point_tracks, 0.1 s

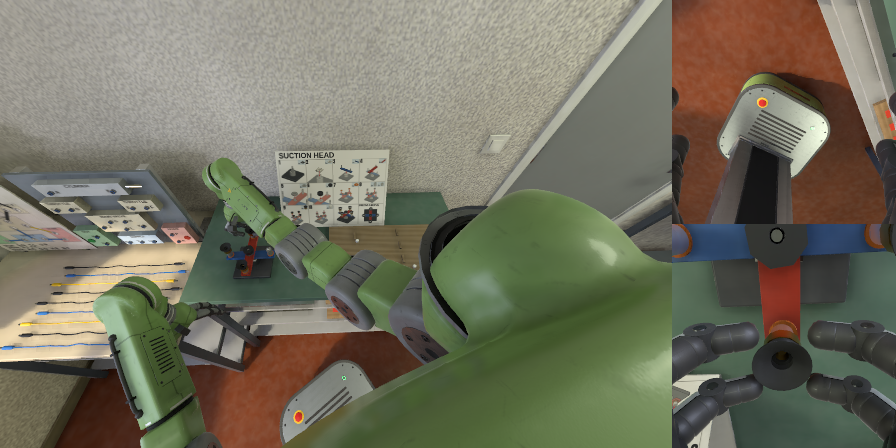R -301 27 792, -1 62 79, -100 2 -2, 26, tips 18 -21 131, 18 21 130, -18 21 131, -18 -22 131. L -387 303 617, 0 62 78, 44 -70 56, 126, tips 18 74 147, 18 -74 147, -18 -74 147, -18 74 147. Base. Head -35 52. Camera 743, 0 -62 -79
0: (238.5, 208.0, 0.697)
1: (256.4, 230.6, 0.792)
2: (243.2, 230.8, 0.791)
3: (0.018, -0.021, 0.131)
4: (0.018, 0.021, 0.130)
5: (-0.018, 0.021, 0.131)
6: (-0.018, -0.022, 0.131)
10: (169.4, 320.8, 0.523)
11: (214.4, 308.6, 0.658)
12: (172.2, 360.5, 0.577)
13: (0.018, 0.074, 0.147)
14: (0.018, -0.074, 0.147)
15: (-0.018, -0.074, 0.147)
16: (-0.018, 0.074, 0.147)
base: (0.000, 0.000, 0.000)
head: (-0.610, 0.901)

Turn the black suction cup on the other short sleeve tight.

0: (238.2, 207.7, 0.696)
1: (256.0, 228.0, 0.798)
2: (243.3, 233.1, 0.784)
3: (0.018, -0.022, 0.130)
5: (-0.018, 0.021, 0.130)
10: (169.4, 320.7, 0.523)
11: (214.3, 308.6, 0.658)
12: (172.1, 360.5, 0.577)
